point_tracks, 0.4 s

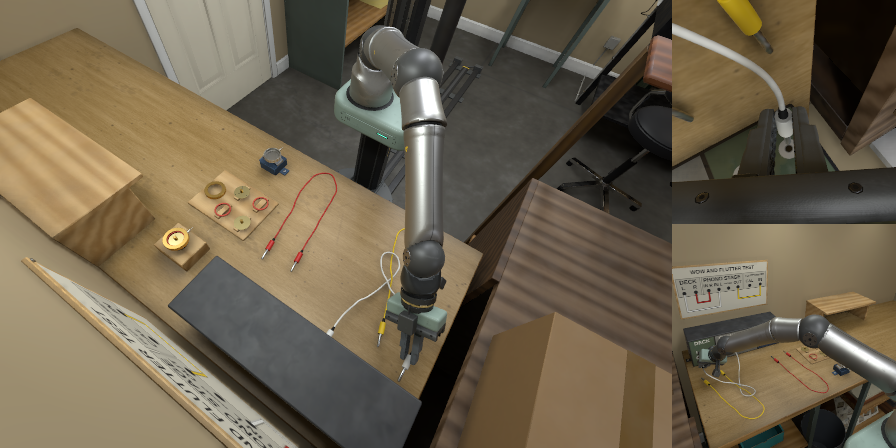R 156 277 643, -5 96 28, 77 22 -60, 12. Base. Camera 742, 6 -51 -86
0: (415.8, 303.8, 0.610)
1: (401.7, 350.5, 0.652)
2: (415.6, 357.7, 0.633)
base: (0.000, 0.000, 0.000)

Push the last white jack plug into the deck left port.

0: (411.2, 312.8, 0.601)
1: (399.8, 360.9, 0.640)
2: (408.6, 365.7, 0.628)
